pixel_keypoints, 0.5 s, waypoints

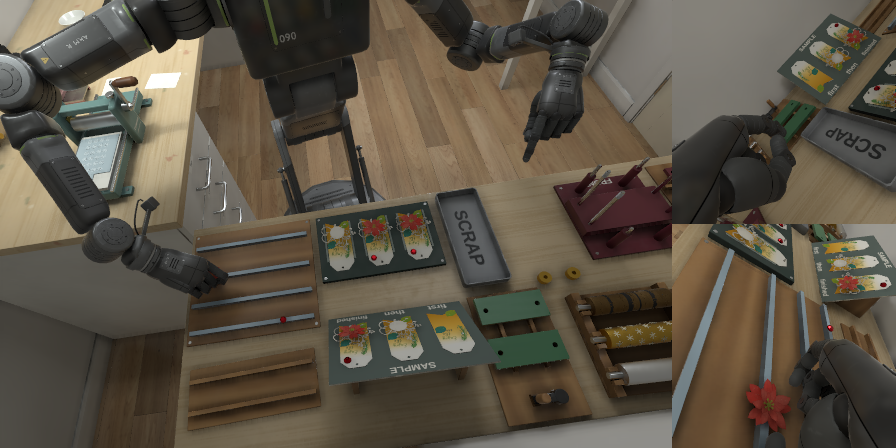R -289 128 800, 13 50 85, 97 11 -22, 30, tips 16 15 107, 16 78 108, 6 43 74, -10 40 66, -22 39 60. L 409 -170 733, 0 71 70, 32 -67 67, 0, tips 33 -78 94, 29 -110 122, 6 -40 64, -10 -38 59, -22 -38 55. Base. Camera 747, -9 -50 -86

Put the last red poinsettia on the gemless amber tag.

R351550518368581515384585517t500501500i500499500m500500500r500500500l500500500 L719292500694373500694381500t500500500i500500500m500500500r500500500l500500500 B500500500
